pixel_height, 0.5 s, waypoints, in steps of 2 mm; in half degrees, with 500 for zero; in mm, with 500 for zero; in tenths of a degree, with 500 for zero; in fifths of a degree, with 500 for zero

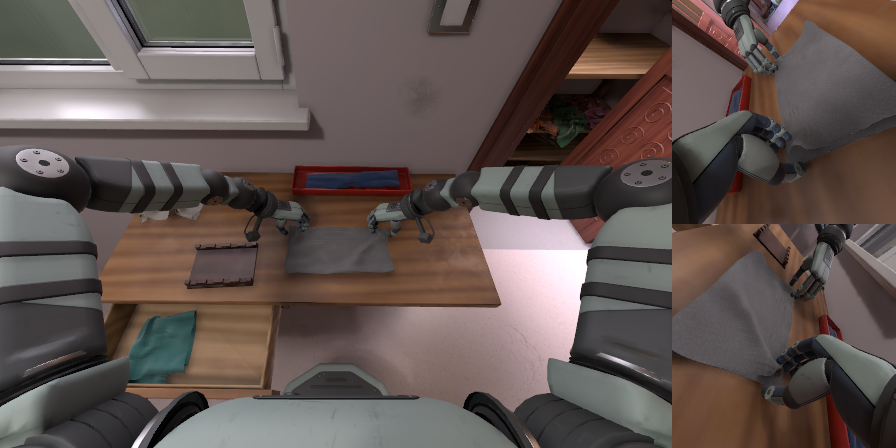R 129 597 388, 0 100 -1, -94 0 35, 34, tips 13 16 105, 18 63 105, 3 63 105, -11 63 102. L -117 596 394, -2 100 1, -94 -1 -34, 33, tips 12 -16 104, 18 -62 105, 3 -62 105, -11 -63 102. Base. Head 0 55. Camera 1412, 0 82 57, 100 0 0

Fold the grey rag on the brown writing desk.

R391232407500500500501t500500500i500500500m500499500r500500500 L283230408500500500501t500500500i500500500m500500500r500500500 B500500500
